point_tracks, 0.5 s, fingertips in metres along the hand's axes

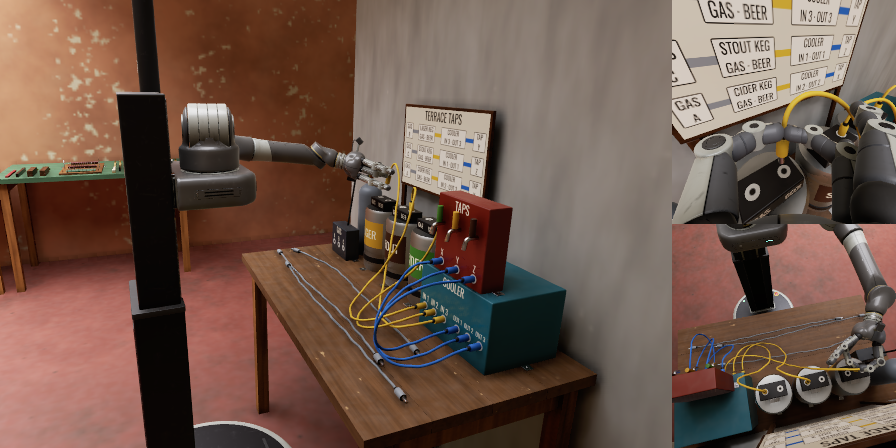R 200 -189 1788, 96 25 -11, -19 33 -93, 0, tips 0 -12 160, 30 95 176, 0 9 160, -30 95 177. Base. Camera 696, 2 -96 -28
0: (357.5, 164.5, 1.801)
1: (388.9, 171.5, 1.798)
2: (388.4, 172.8, 1.779)
3 thumb: (0.000, -0.012, 0.160)
4 index: (0.030, 0.095, 0.176)
5 middle: (0.000, 0.009, 0.160)
6 ring: (-0.030, 0.095, 0.177)
base: (0.000, 0.000, 0.000)

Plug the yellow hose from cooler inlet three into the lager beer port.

0: (358.1, 170.0, 1.807)
1: (389.6, 176.2, 1.802)
2: (389.2, 177.4, 1.783)
3 thumb: (0.000, 0.008, 0.145)
4 index: (0.030, 0.094, 0.176)
5 middle: (0.000, -0.018, 0.140)
